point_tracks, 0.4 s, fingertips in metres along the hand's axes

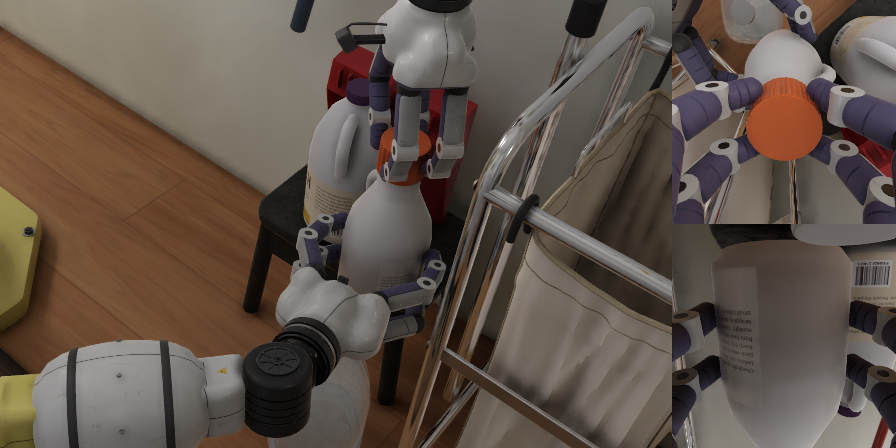R 65 50 1231, 40 -44 80, -90 -37 25, 115, tips 30 -72 235, 29 69 235, -29 72 235, -29 -76 235. L 96 -100 1107, -9 70 71, -17 -71 68, 39, tips 30 33 234, 29 -32 234, -29 -30 234, -29 31 234. Camera 1308, 10 -70 -71
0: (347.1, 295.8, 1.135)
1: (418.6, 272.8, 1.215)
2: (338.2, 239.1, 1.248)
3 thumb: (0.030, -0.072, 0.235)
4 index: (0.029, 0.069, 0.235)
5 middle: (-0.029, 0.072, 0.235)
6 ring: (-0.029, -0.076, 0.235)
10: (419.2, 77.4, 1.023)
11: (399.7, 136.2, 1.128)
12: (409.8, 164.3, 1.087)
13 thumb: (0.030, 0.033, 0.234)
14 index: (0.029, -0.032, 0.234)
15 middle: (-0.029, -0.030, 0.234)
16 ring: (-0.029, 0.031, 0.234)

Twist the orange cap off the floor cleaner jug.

0: (349.3, 294.7, 1.134)
1: (416.3, 269.4, 1.216)
2: (344.6, 239.4, 1.245)
3 thumb: (0.029, -0.050, 0.233)
4 index: (0.030, 0.037, 0.231)
5 middle: (-0.028, 0.040, 0.232)
6 ring: (-0.028, -0.043, 0.232)
10: (379.5, 55.9, 0.993)
11: (369.6, 122.1, 1.093)
12: (364.4, 142.3, 1.062)
13 thumb: (0.030, 0.014, 0.227)
14 index: (0.030, -0.004, 0.224)
15 middle: (-0.028, -0.003, 0.224)
16 ring: (-0.028, 0.004, 0.224)
